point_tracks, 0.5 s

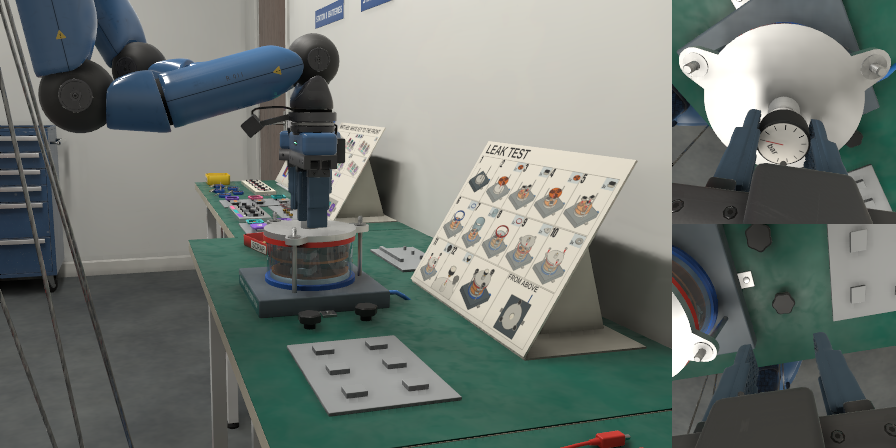R -35 -12 1023, -1 98 18, 28 17 -95, 51. L -45 -37 1197, -1 98 18, 91 8 -40, 40. Base. Camera 342, 1 -98 -18
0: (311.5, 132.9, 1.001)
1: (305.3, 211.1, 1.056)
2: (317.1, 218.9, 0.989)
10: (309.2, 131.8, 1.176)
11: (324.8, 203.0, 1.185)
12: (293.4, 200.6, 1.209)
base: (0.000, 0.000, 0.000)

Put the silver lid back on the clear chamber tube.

0: (311.2, 132.8, 1.001)
1: (305.1, 210.9, 1.056)
2: (316.8, 218.7, 0.989)
10: (308.7, 122.2, 1.173)
11: (328.2, 193.9, 1.180)
12: (289.3, 191.2, 1.209)
